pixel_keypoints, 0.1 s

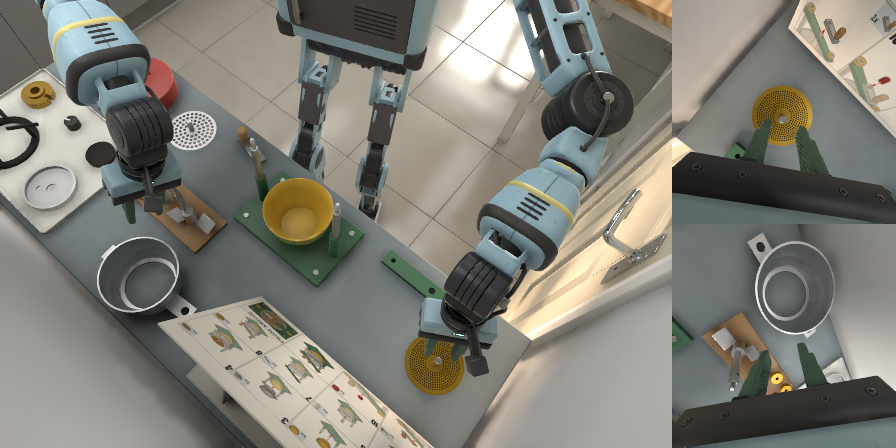R -339 -22 832, -29 56 77, -77 34 -53, 37. L 182 217 807, -7 64 76, -98 -17 6, 35. Base. Camera 884, 3 -43 -90

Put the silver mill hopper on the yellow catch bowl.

R309416500 L623635500588682500620691500
